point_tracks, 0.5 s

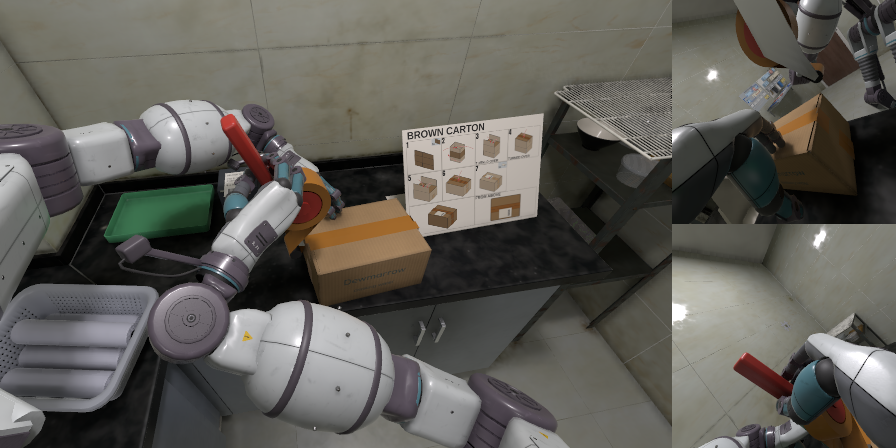R -121 -85 515, -24 -63 74, 92 -40 -5, 16, tips 18 41 153, 29 77 153, 6 78 154. L -45 -43 834, 40 69 60, -68 -21 70, 91, tips 21 -2 153, 30 -113 154, 5 -113 154. Base. Head 20 46. Camera 700, 0 -70 -72
0: (264.2, 216.0, 0.426)
1: (248.4, 174.0, 0.516)
2: (268.8, 164.9, 0.514)
3: (0.018, 0.041, 0.153)
4: (0.029, 0.077, 0.153)
5: (0.006, 0.078, 0.154)
10: (295.0, 169.3, 0.762)
11: (304.0, 202.8, 0.872)
12: (331.8, 210.2, 0.795)
13: (0.021, -0.002, 0.153)
14: (0.030, -0.113, 0.154)
15: (0.005, -0.113, 0.154)
base: (0.000, 0.000, 0.000)
head: (0.358, 0.799)

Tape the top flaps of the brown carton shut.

0: (337.0, 192.8, 0.444)
1: (313.9, 155.2, 0.534)
2: (325.7, 150.8, 0.534)
3: (0.021, 0.074, 0.140)
4: (0.029, 0.055, 0.145)
5: (0.006, 0.067, 0.150)
10: (295.8, 172.0, 0.766)
11: (305.3, 204.9, 0.873)
12: (329.5, 212.4, 0.807)
13: (0.021, -0.003, 0.153)
14: (0.031, -0.100, 0.156)
15: (0.006, -0.114, 0.154)
